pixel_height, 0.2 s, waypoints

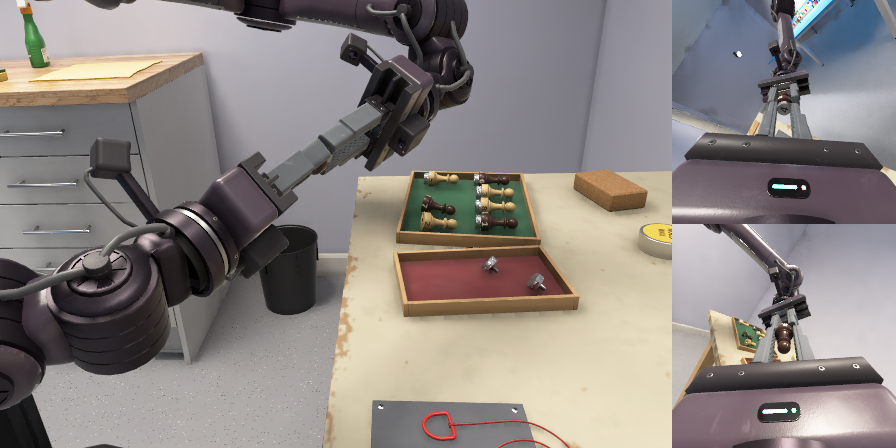R -36 157 461, 58 -18 80, 54 -65 -54, 26. L -15 153 486, -61 13 -78, -35 84 42, 19. Camera 350, -2 43 90, 100 5 0

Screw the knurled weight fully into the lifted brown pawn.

R303163193535493544474 L327150197465508455494
